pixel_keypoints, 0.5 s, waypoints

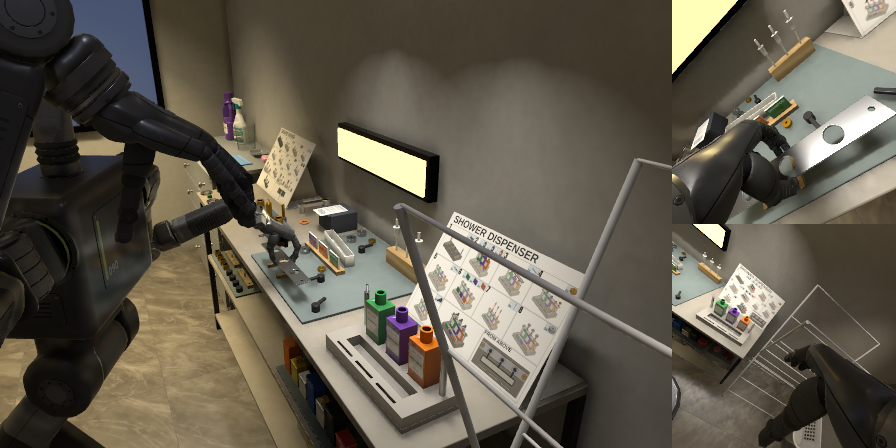R -156 -3 520, 2 93 37, 90 -18 39, 96, tips 15 -12 123, 21 106 124, 4 106 125, -13 107 122, -28 104 102. L -158 107 1519, 2 93 37, -90 18 -39, 38, tips 15 -21 124, 23 -74 125, 6 -74 125, -10 -42 56, -22 -42 51. Base. Camera 736, -2 -93 -37

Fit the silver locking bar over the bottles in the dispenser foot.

R332319499t500500500 L460496416454558420469553418t503473492i499513497m500513496r500500500l501501501 B500500500
